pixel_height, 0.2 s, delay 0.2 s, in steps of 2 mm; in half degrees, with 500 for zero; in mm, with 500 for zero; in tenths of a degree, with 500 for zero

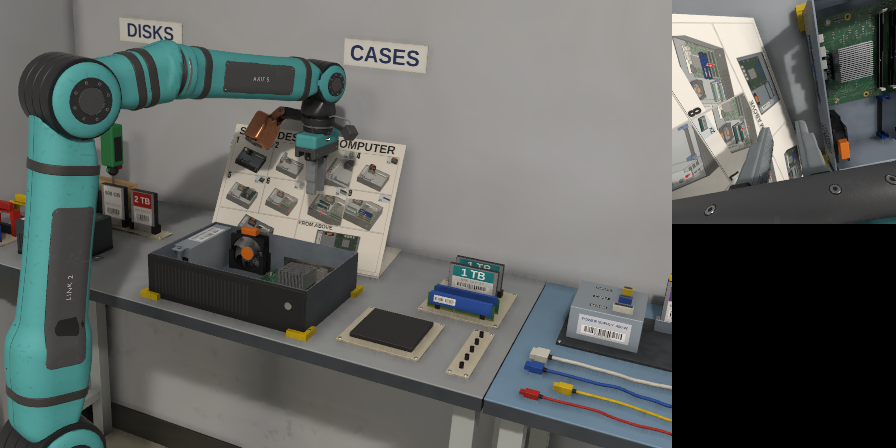R -22 444 1530, -1 100 0, -44 0 -90, 26. Base. Camera 1430, 2 32 95, 100 -5 0

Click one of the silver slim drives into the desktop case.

R377207482500499499500 B500500500
